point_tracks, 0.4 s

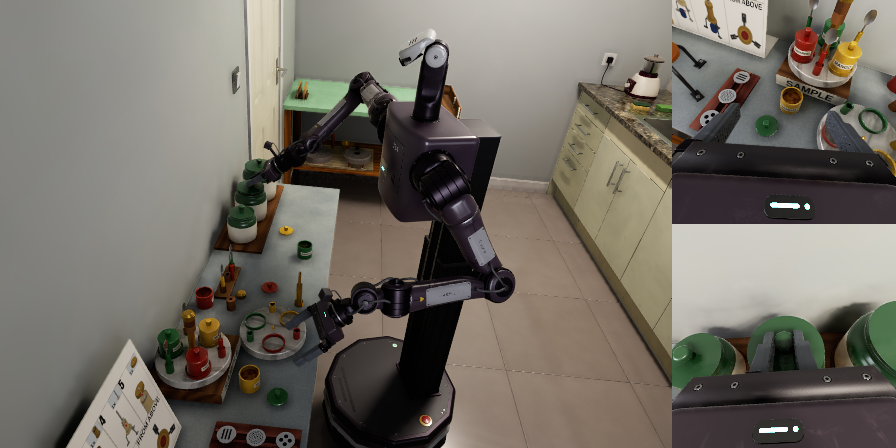R -328 -165 1862, -85 42 33, 5 -55 84, 23. L -103 295 1201, -83 55 11, -26 -55 80, 110. Base. Camera 1832, 7 -83 -55
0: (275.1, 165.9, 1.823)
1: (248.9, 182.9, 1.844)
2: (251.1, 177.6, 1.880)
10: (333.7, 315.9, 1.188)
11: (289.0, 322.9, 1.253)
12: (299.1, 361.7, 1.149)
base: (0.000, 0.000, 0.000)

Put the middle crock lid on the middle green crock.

0: (275.3, 168.4, 1.828)
1: (249.4, 184.8, 1.852)
2: (251.1, 180.5, 1.881)
10: (333.8, 316.0, 1.188)
11: (289.0, 323.0, 1.253)
12: (299.1, 361.8, 1.149)
